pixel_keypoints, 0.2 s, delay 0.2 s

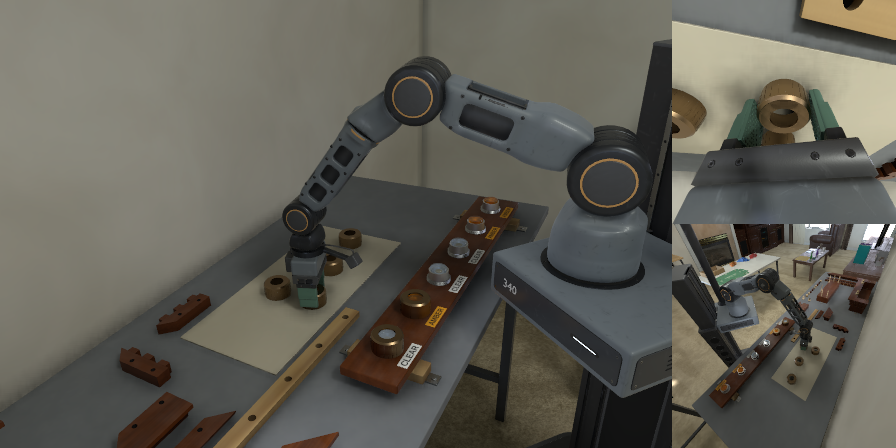R -51 146 1157, 6 89 44, -18 45 -88, 57. Base. Camera 1474, -6 -89 -45

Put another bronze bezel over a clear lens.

R471509489478571487474598491 B500500500
